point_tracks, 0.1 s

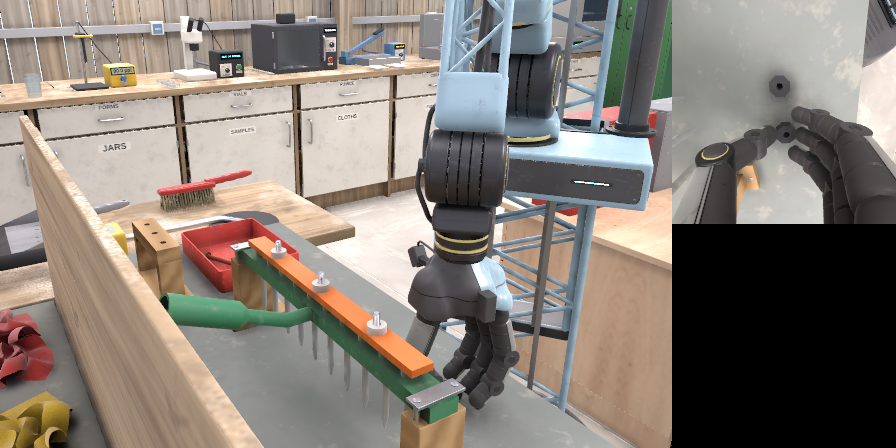R 145 198 751, 1 93 36, 93 -14 34, 22, tips 0 -21 174, 30 18 177, 0 25 179, -30 18 177. Camera 495, -1 -93 -36
0: (456.6, 295.6, 0.708)
1: (436.1, 384.8, 0.744)
2: (465.2, 377.1, 0.758)
3: (0.000, -0.021, 0.174)
4: (0.030, 0.018, 0.177)
5: (0.000, 0.025, 0.179)
6: (-0.030, 0.018, 0.177)

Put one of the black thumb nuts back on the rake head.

0: (459.9, 261.8, 0.692)
1: (444.3, 353.3, 0.730)
2: (463.2, 348.5, 0.740)
3: (0.000, -0.015, 0.172)
4: (0.030, 0.016, 0.176)
5: (0.000, 0.014, 0.176)
6: (-0.030, 0.016, 0.176)
